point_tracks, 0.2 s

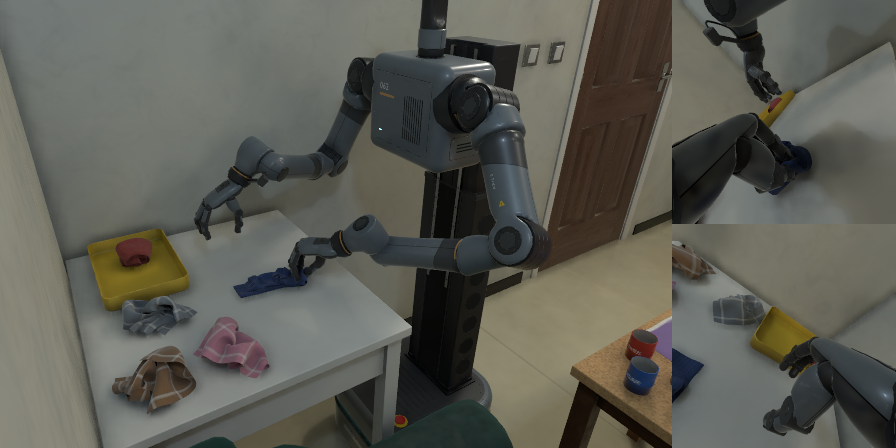R -299 17 1273, -1 89 45, -93 16 -34, 62, tips 17 7 124, 27 86 125, 6 86 124, -16 87 121. L -87 121 1238, -37 79 49, 90 44 -2, 0, tips 15 -36 124, 24 -52 125, 6 -52 126, -13 -48 121. Base. Camera 1477, 0 -89 -46
0: (216.7, 187.1, 1.219)
1: (236.9, 226.9, 1.287)
2: (205.4, 232.1, 1.259)
3: (0.017, 0.007, 0.124)
4: (0.027, 0.086, 0.125)
5: (0.006, 0.086, 0.124)
6: (-0.016, 0.087, 0.121)
10: (317.7, 233.8, 1.179)
11: (304.5, 272.1, 1.237)
12: (297.5, 268.6, 1.238)
13: (0.015, -0.036, 0.124)
14: (0.024, -0.052, 0.125)
15: (0.006, -0.052, 0.126)
16: (-0.013, -0.048, 0.121)
base: (0.000, 0.000, 0.000)

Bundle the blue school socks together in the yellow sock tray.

0: (216.6, 187.2, 1.219)
1: (236.8, 227.0, 1.287)
2: (205.3, 232.2, 1.259)
6: (-0.016, 0.086, 0.121)
10: (313.4, 228.1, 1.174)
11: (303.2, 267.9, 1.232)
12: (296.0, 264.9, 1.232)
13: (0.023, -0.076, 0.103)
14: (0.022, -0.028, 0.113)
15: (0.006, -0.038, 0.118)
16: (-0.012, -0.048, 0.121)
